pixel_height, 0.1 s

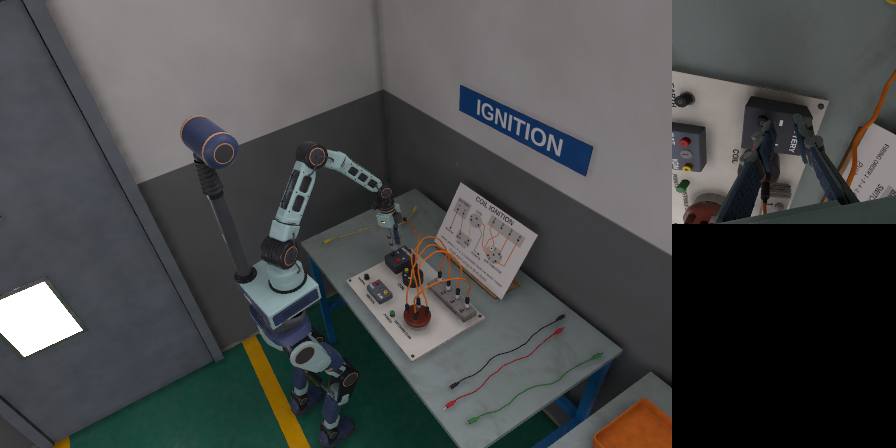R 66 1405 1488, 12 99 -7, 56 -1 83, 27. Base. Camera 1518, -9 65 76, 99 14 0

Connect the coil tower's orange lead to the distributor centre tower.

R394234106513521515504 B500500500
